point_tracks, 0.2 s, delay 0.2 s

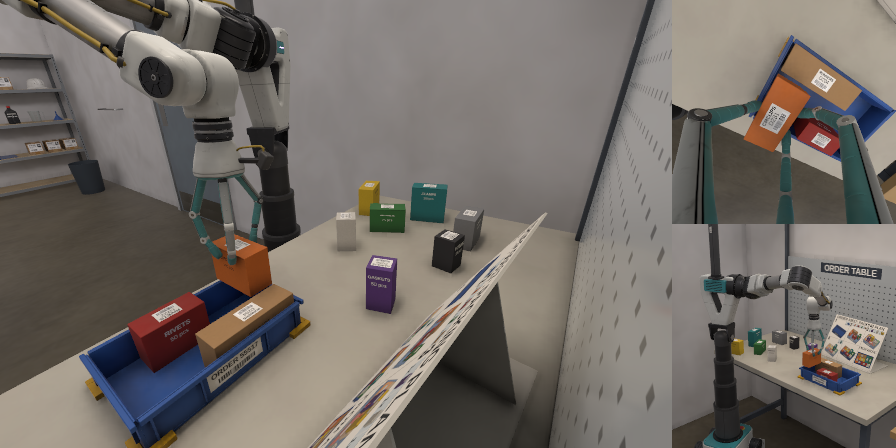R -194 51 586, 1 93 38, -60 31 -74, 51, tips 0 -45 200, 20 16 202, -20 16 202. Base. Camera 432, -4 -91 -41
0: (221.8, 188.1, 0.541)
1: (246.8, 243.4, 0.612)
2: (214.8, 257.6, 0.560)
3: (0.000, -0.045, 0.200)
4: (0.020, 0.016, 0.202)
5: (-0.020, 0.016, 0.202)
base: (0.000, 0.000, 0.000)

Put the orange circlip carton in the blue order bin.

0: (227.6, 216.4, 0.562)
1: (248.1, 268.2, 0.628)
2: (224.3, 280.5, 0.587)
3: (0.000, -0.026, 0.197)
4: (0.017, 0.006, 0.200)
5: (-0.017, 0.006, 0.200)
